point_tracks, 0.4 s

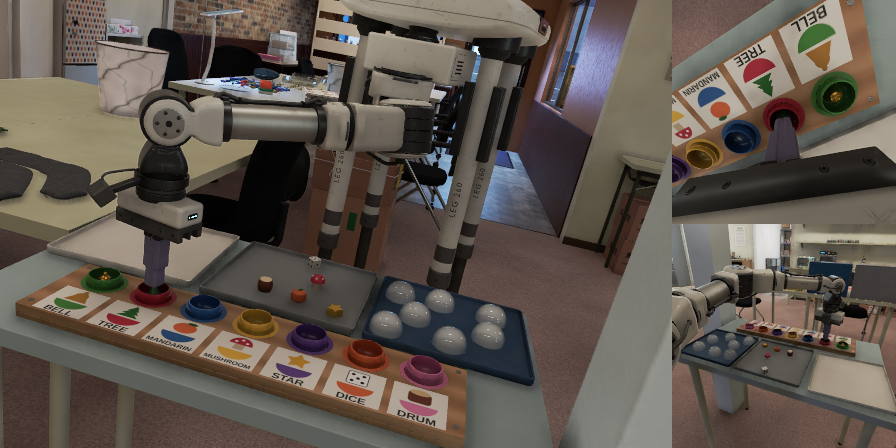R -254 74 773, -17 93 32, -88 -29 38, 0. Base. Camera 411, 17 -93 -32
0: (159.8, 194.3, 0.735)
1: (159.1, 277.9, 0.769)
2: (148.3, 273.3, 0.777)
base: (0.000, 0.000, 0.000)

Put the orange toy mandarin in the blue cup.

0: (175.5, 184.5, 0.739)
1: (183.3, 272.2, 0.766)
2: (154.1, 259.8, 0.787)
